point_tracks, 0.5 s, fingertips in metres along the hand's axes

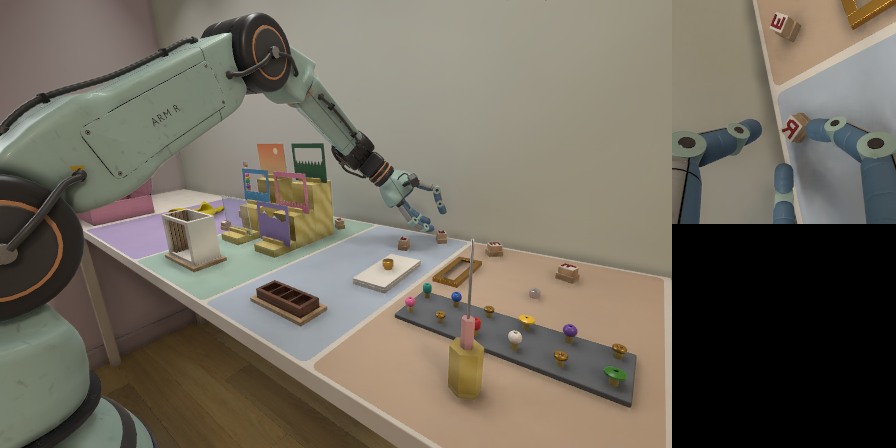R 231 -13 829, 76 64 13, -64 70 31, 44, tips 0 -30 146, 26 15 147, -26 15 146. Base. Camera 301, -6 -96 -29
0: (394.2, 185.3, 0.813)
1: (440.4, 208.3, 0.819)
2: (421.0, 227.0, 0.838)
3 thumb: (0.000, -0.030, 0.146)
4 index: (0.026, 0.015, 0.147)
5 middle: (-0.026, 0.015, 0.146)
base: (0.000, 0.000, 0.000)

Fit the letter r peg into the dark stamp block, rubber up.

0: (403.0, 193.9, 0.818)
1: (449.0, 216.8, 0.823)
2: (429.4, 235.2, 0.843)
3 thumb: (0.000, -0.029, 0.146)
5 middle: (-0.026, 0.015, 0.147)
